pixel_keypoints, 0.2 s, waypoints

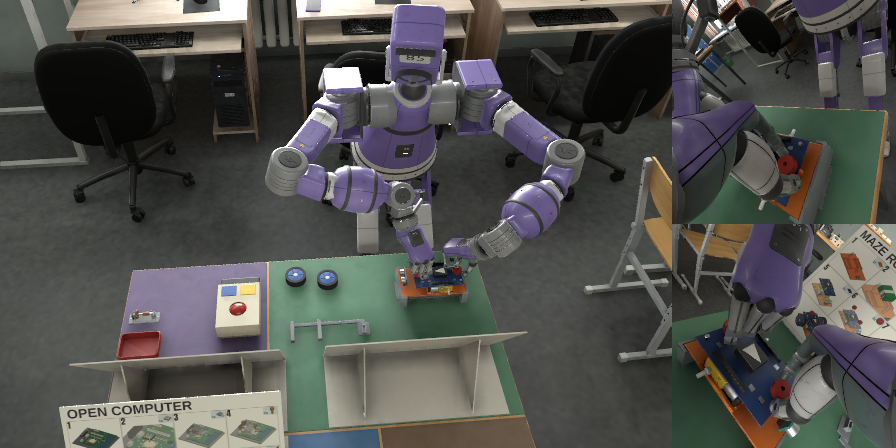R 219 125 1697, 0 71 70, 46 63 -63, 13, tips 14 27 124, 16 66 125, 7 44 63, -10 43 56. L 323 120 1702, 2 71 70, 78 42 -45, 14, tips 17 -26 124, 16 -66 126, 7 -45 63, -10 -43 56. Base. Camera 1363, -1 -71 -70

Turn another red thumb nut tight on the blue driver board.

R585522500575564499587574501t500498500i500501500m500500501r500500501 L625519499627567502612563497t500501500i500498500m500500500r500500500 B500500500
